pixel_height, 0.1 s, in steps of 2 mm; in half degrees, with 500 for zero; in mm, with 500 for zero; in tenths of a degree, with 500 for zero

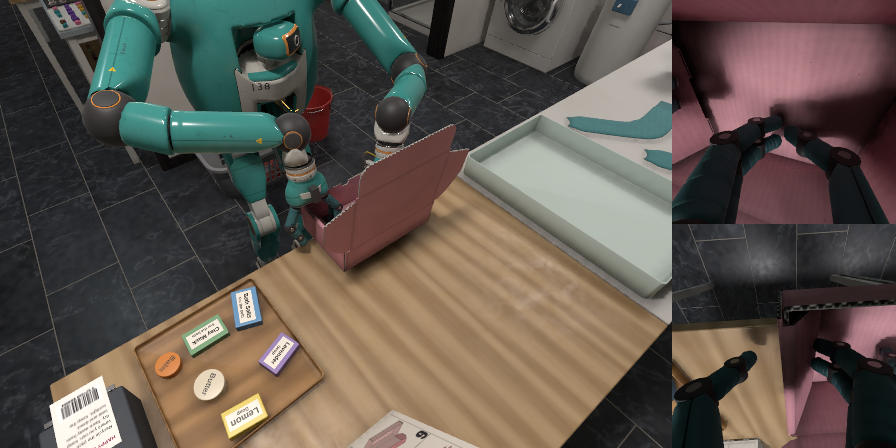R -53 638 538, 15 97 -18, 81 -2 58, 60, tips 0 -39 146, 12 39 147, -12 38 146. L 94 659 599, -6 94 -35, 79 26 56, 1, tips 0 9 144, 12 -10 147, -12 -10 147. Base. Camera 1480, -1 75 66, 100 2 0

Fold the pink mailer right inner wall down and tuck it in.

R317232418498500499498t500500500i500496500m500500500 L381218404502500500521t500521507i500500500m500500501
